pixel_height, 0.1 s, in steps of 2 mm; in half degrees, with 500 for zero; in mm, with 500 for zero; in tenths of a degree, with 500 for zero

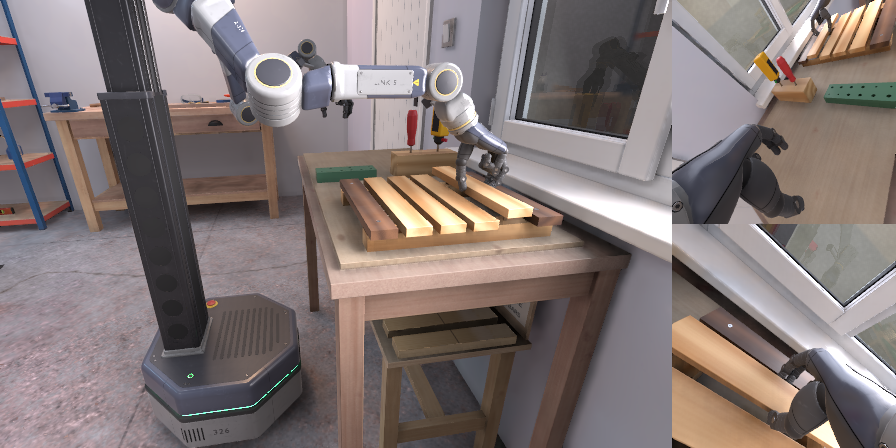R 299 221 738, 0 100 0, 99 0 16, 43, tips 15 16 124, 24 74 125, 6 74 125, -10 43 56, -22 42 51. L -5 126 1330, 0 100 0, -89 0 45, 68, tips 15 -5 125, 24 -88 125, 6 -88 125, -10 -41 66, -21 -39 59. Base. Camera 1065, -1 39 92, 100 2 0

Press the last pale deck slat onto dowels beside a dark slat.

R476183422500500500485t501520496i498490498m500490498r500500500l501499501 L334113469500500500499t500501500i500500500m500500500r500500500l500500500
